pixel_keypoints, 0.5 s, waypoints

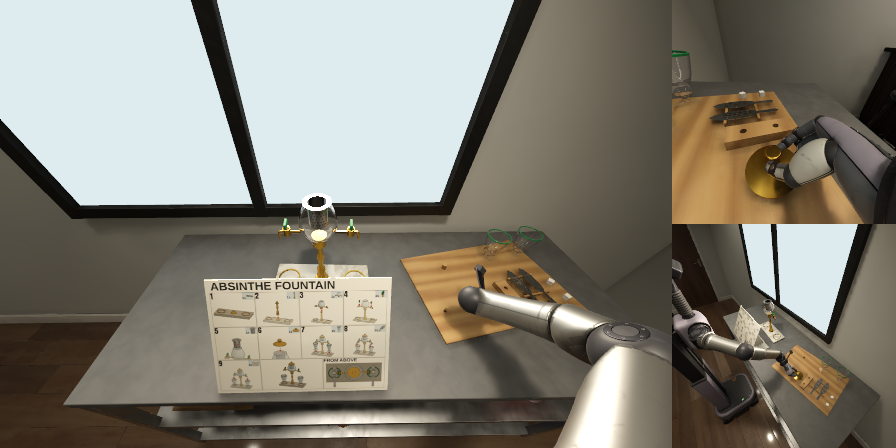R 503 240 702, 35 14 93, 87 32 -38, 8, tips 13 25 104, 14 53 105, 5 38 53, -8 35 48. Base. Head 0 41. Camera 686, 0 -76 -66

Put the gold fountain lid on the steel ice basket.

R668609475651597477658601481t502518494i502483494m500500500r500500500 B500500500
